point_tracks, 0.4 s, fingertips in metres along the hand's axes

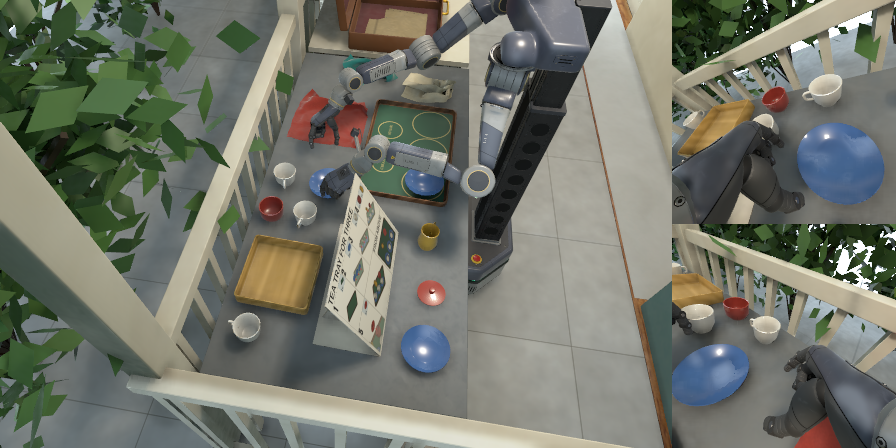R -42 -288 1666, 8 86 50, -98 15 -11, 49, tips 15 3 124, 15 90 125, 7 44 74, -10 40 66, -21 39 60. L -2 -112 1545, -6 43 90, 93 -29 20, 49, tips 15 -3 124, 15 -90 126, 6 -44 74, -10 -40 66, -22 -39 59. Base. Camera 1270, 0 -57 -82
0: (320.0, 109.4, 1.605)
1: (332.6, 141.2, 1.669)
2: (313.6, 143.8, 1.662)
3 thumb: (0.015, 0.003, 0.124)
4 index: (0.015, 0.090, 0.125)
5 middle: (0.007, 0.044, 0.074)
6 ring: (-0.010, 0.040, 0.066)
7 little: (-0.021, 0.039, 0.060)
10: (336.8, 169.8, 1.437)
11: (344.1, 186.3, 1.552)
12: (324.7, 192.1, 1.538)
13 thumb: (0.015, -0.003, 0.124)
14 index: (0.015, -0.090, 0.126)
15 middle: (0.006, -0.044, 0.074)
16 ring: (-0.010, -0.040, 0.066)
17 little: (-0.022, -0.039, 0.059)
base: (0.000, 0.000, 0.000)

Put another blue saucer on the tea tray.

0: (320.2, 116.6, 1.631)
1: (332.7, 147.6, 1.695)
2: (313.9, 150.1, 1.687)
4 index: (0.015, 0.091, 0.125)
5 middle: (0.006, 0.043, 0.074)
10: (336.7, 177.2, 1.469)
11: (344.0, 192.8, 1.584)
12: (324.8, 198.5, 1.570)
15 middle: (0.006, -0.044, 0.073)
17 little: (-0.021, -0.039, 0.059)
